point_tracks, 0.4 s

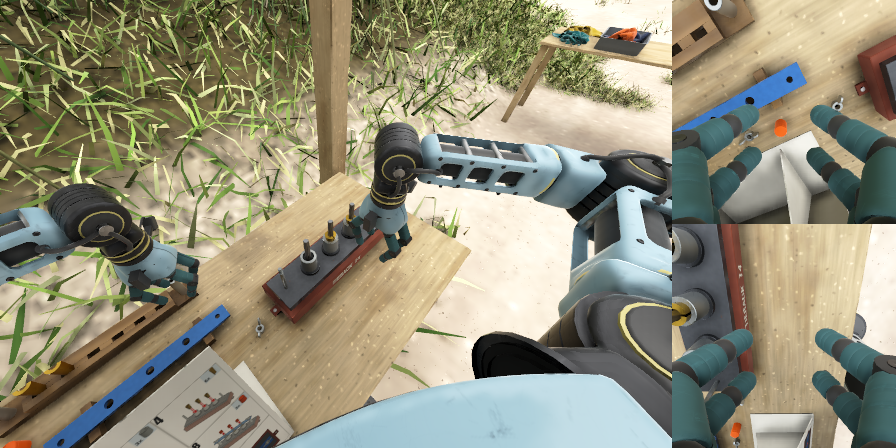R 87 40 520, 0 64 77, 72 53 -44, 44, tips 19 -30 131, 19 31 131, -19 31 131, -19 -30 131. L -321 128 493, 1 64 77, 95 -24 19, 36, tips 19 27 131, 19 -26 131, -19 -26 131, -19 26 131. Base. Camera 677, 0 -64 -77
0: (385.0, 202.4, 0.428)
1: (364.2, 233.6, 0.534)
2: (388.4, 250.7, 0.506)
3: (0.019, -0.030, 0.131)
4: (0.019, 0.031, 0.131)
5: (-0.019, 0.031, 0.131)
6: (-0.019, -0.030, 0.131)
10: (138.7, 254.6, 0.400)
11: (190.8, 282.5, 0.498)
12: (160.8, 290.4, 0.488)
13: (0.019, 0.027, 0.131)
14: (0.019, -0.026, 0.131)
15: (-0.019, -0.026, 0.131)
16: (-0.019, 0.026, 0.131)
base: (0.000, 0.000, 0.000)

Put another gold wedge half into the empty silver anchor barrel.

0: (385.1, 202.4, 0.428)
1: (364.4, 233.6, 0.534)
2: (388.4, 250.7, 0.506)
4: (0.019, 0.030, 0.131)
5: (-0.019, 0.032, 0.131)
6: (-0.019, -0.031, 0.131)
10: (69.9, 290.8, 0.401)
11: (132.5, 317.5, 0.492)
12: (106.6, 314.4, 0.496)
14: (0.019, -0.025, 0.131)
15: (-0.019, -0.025, 0.131)
